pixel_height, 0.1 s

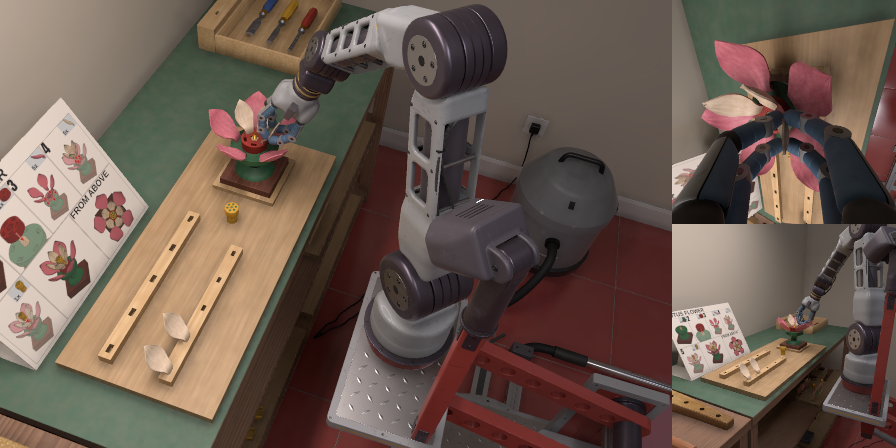R -43 968 1021, -41 90 14, 86 43 -29, 0, tips 18 -7 146, 18 7 146, -18 8 146, -18 -7 147. Base. Camera 1147, 7 78 62, 100 -9 0

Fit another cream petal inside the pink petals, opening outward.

R272130178500500500501t500498500i500502500m500501500r500498500 B500500500
